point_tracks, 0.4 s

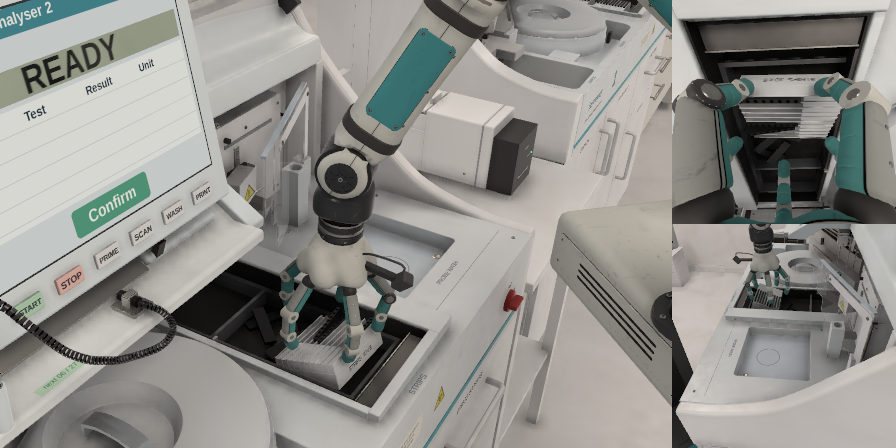R -8 136 1143, -9 83 54, -99 -4 -10, 115, tips 0 -65 146, 62 -20 146, 38 53 146, -39 53 147, -62 -20 146. Camera 792, 4 -85 -52
0: (337.2, 250.6, 1.078)
1: (377.5, 322.1, 1.150)
2: (281.0, 319.8, 1.136)
3: (0.000, -0.065, 0.146)
4: (0.062, -0.020, 0.146)
5: (0.038, 0.053, 0.146)
6: (-0.039, 0.053, 0.147)
7: (-0.062, -0.020, 0.146)

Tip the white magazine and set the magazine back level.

0: (338.2, 257.9, 1.081)
1: (377.9, 328.3, 1.155)
2: (281.7, 327.0, 1.138)
3: (0.000, -0.066, 0.146)
4: (0.059, -0.014, 0.147)
5: (0.038, 0.054, 0.146)
6: (-0.039, 0.053, 0.146)
7: (-0.063, -0.020, 0.146)
